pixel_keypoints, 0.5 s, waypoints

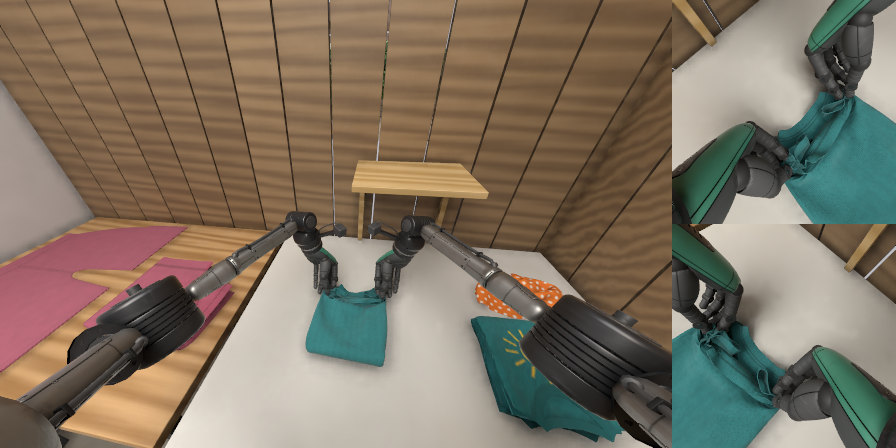R 127 193 630, -19 98 -4, -19 1 98, 0, tips 15 39 125, 21 52 126, 5 53 126, -13 48 122, -28 50 109. L -24 192 637, 2 100 -7, -45 -5 -89, 0, tips 16 -48 121, 22 -60 127, 4 -51 124, -13 -49 122, -28 -51 109. Base. Camera 1342, -2 -84 -54

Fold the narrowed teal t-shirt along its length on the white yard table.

R552538485547604484541595525t500487499i500516499m500515499r500520500l500520500 L489536487487602485494594523t498522503i499493498m500483501r500482501l500482499 B500500500
